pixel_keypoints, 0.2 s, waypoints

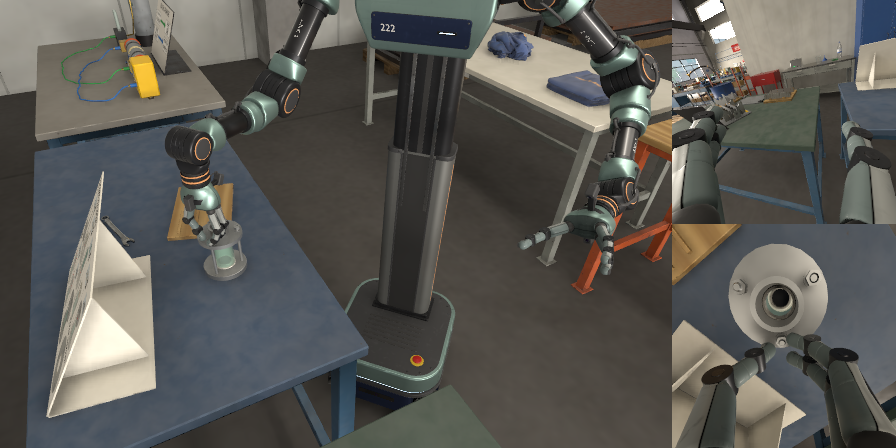R -295 29 1084, 0 80 60, 94 21 -28, 11, tips 0 -18 146, 12 11 147, -12 10 146. L 421 53 865, -71 48 -52, -67 -19 72, 126, tips 0 75 145, 12 -74 147, -12 -74 147. Base. Camera 808, 0 -80 -60

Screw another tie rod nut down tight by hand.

R364457505369520502378522507t500507499i500499500m500500500 L752495500 B500501500
